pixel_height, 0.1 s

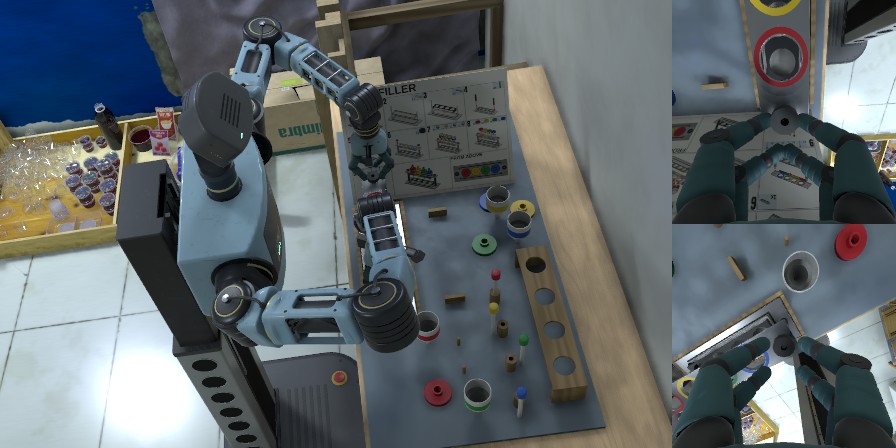R -87 1410 943, 0 100 0, -42 0 -91, 27, tips 18 -22 131, 19 22 131, -19 22 131, -19 -22 131. L -110 1436 1270, 0 100 -1, -100 0 0, 22, tips 18 20 131, 19 -19 130, -19 -6 127, -19 6 127. Base. Camera 1601, -11 79 61, 99 14 0

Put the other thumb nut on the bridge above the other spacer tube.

R386275191500500500499t500499500i500500500m500500500r500500500 L372170160500500501485t500486495i501521491m500508496r500492496
